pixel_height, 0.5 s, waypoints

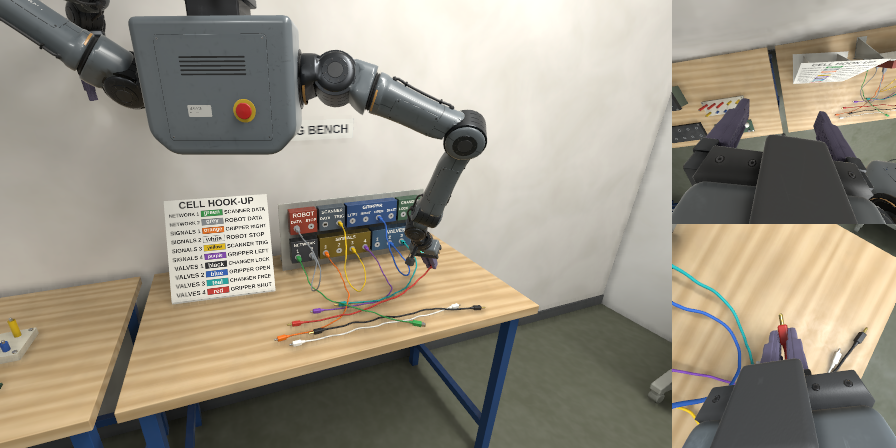R 346 605 1104, 41 84 35, 80 -15 -58, 13. L -681 30 1105, 2 99 10, 100 -2 0, 94. Base. Camera 714, 0 38 93, 100 0 0

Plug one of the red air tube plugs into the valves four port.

R430239163489440471487
